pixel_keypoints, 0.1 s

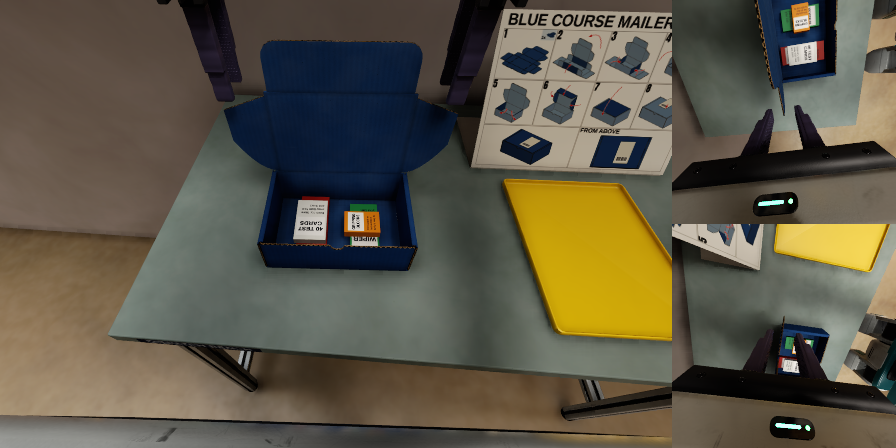R 168 -198 442, 0 59 81, -3 81 -59, 40. L -156 -205 449, 0 59 81, -3 81 -59, 40. Base. Head 2 54. Camera 497, 0 -59 -81

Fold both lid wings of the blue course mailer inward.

R647146505612278504620312504 L363143505 E500499
